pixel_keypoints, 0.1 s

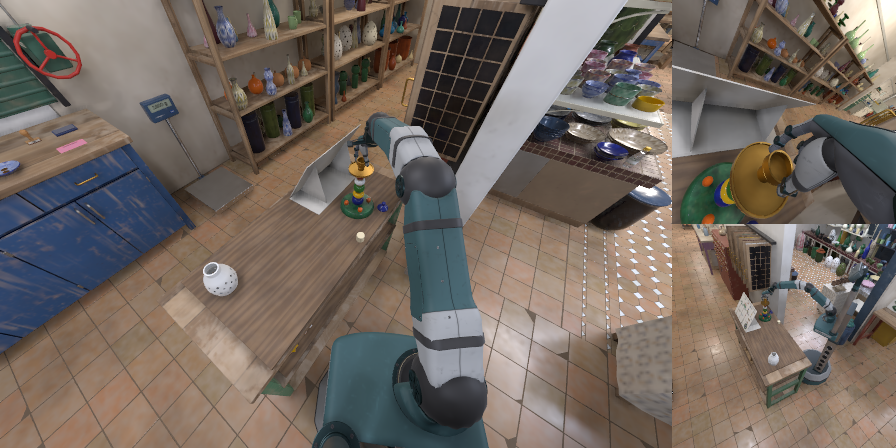R 105 -258 911, 0 62 79, -9 -78 62, 12, tips -4 27 125, 34 65 126, 6 44 70. Base. Head 7 52. Camera 847, 0 -62 -79

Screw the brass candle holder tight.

R528363500525406504524401496t510508500i493492498m500500499 B500500500
